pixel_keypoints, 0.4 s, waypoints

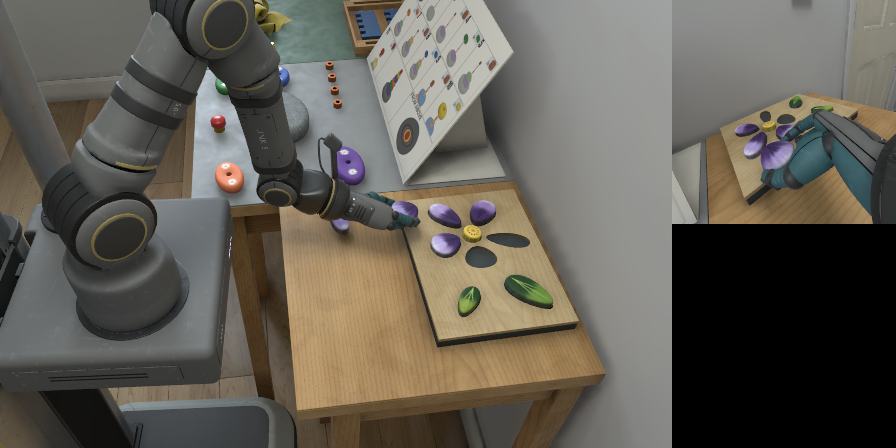R 108 -19 1004, 61 -1 79, 67 54 -51, 27, tips 12 11 104, 13 66 105, 6 37 54. Base. Camera 778, 0 -68 -73

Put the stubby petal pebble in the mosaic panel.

R564504464577483475596493488t501514498i501487498m500501499 B500500500
